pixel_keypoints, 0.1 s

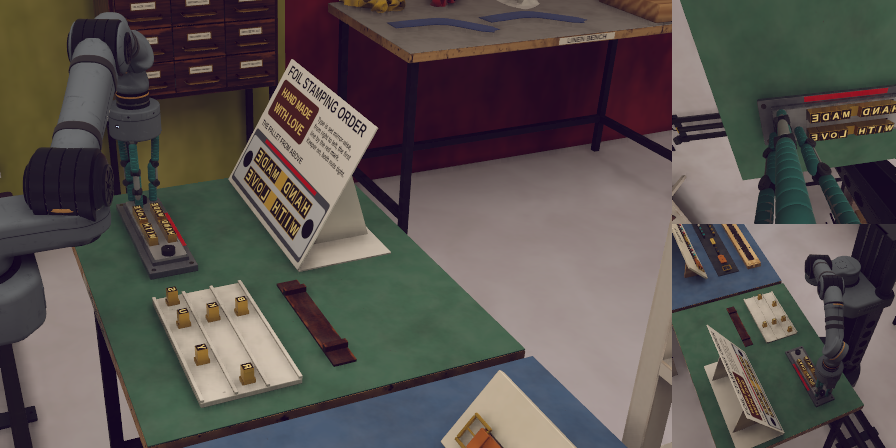R -396 -55 1846, -2 89 46, 88 24 -42, 34. Base. Camera 853, 2 -88 -47

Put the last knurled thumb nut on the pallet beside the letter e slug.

R301377501292459495318459508 B500500500
